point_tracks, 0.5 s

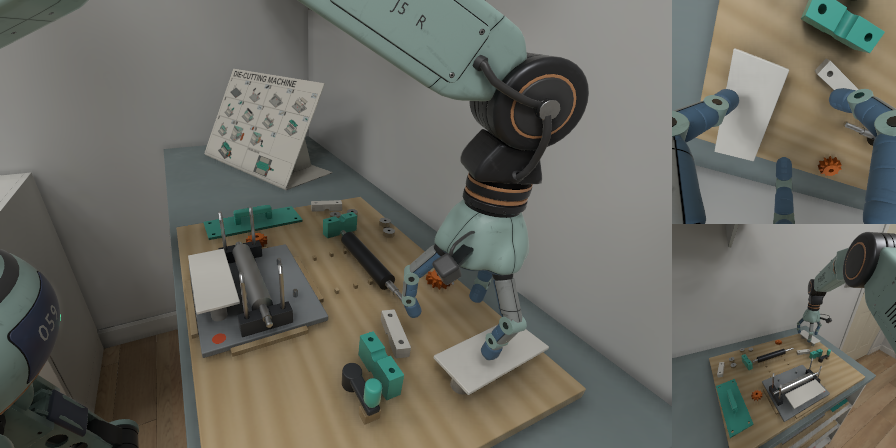R 152 110 430, -4 87 49, -33 -47 82, 91, tips 0 -53 146, 47 27 147, -46 27 147. Base. Camera 1237, 3 -87 -49
0: (484.0, 228.2, 0.371)
1: (490.8, 347.9, 0.384)
2: (434.1, 285.0, 0.475)
3: (0.000, -0.053, 0.146)
4: (0.047, 0.027, 0.147)
5: (-0.046, 0.027, 0.147)
base: (0.000, 0.000, 0.000)

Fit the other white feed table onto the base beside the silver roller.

0: (518.1, 241.6, 0.367)
1: (531.0, 359.5, 0.383)
2: (456.0, 297.7, 0.468)
3: (0.000, -0.054, 0.147)
